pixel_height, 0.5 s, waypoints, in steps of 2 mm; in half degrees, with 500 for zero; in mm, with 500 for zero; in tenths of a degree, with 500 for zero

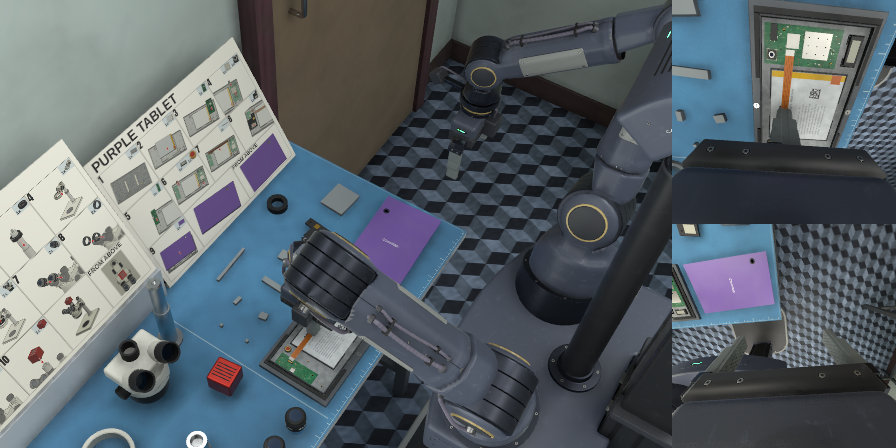R 270 1149 1026, 0 100 0, 55 0 84, 110. L -17 1332 749, 0 100 0, 83 0 -55, 0. Base. Camera 2161, 1 80 60, 100 -2 0

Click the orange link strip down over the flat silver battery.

R467151506 L313329412 B500500500
